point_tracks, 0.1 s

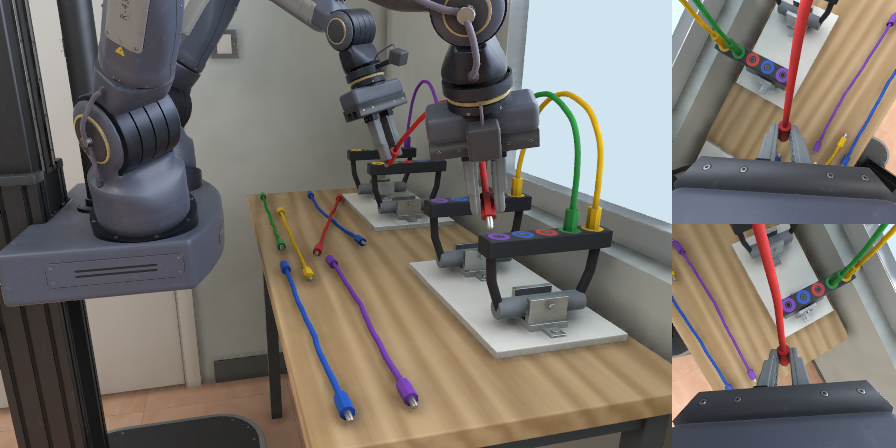R 175 -27 610, 23 81 54, 96 -11 -24, 15. L 97 -129 944, 32 94 12, -79 34 -52, 15. Base. Camera 376, -1 -96 -30
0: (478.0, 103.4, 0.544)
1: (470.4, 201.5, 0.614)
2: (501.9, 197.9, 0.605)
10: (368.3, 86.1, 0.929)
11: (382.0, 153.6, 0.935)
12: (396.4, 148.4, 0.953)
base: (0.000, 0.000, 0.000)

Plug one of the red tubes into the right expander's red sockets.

0: (489.2, 103.4, 0.544)
1: (488.3, 191.3, 0.625)
2: (506.2, 189.8, 0.618)
10: (374.0, 86.0, 0.930)
11: (398.5, 149.1, 0.925)
12: (406.0, 146.1, 0.937)
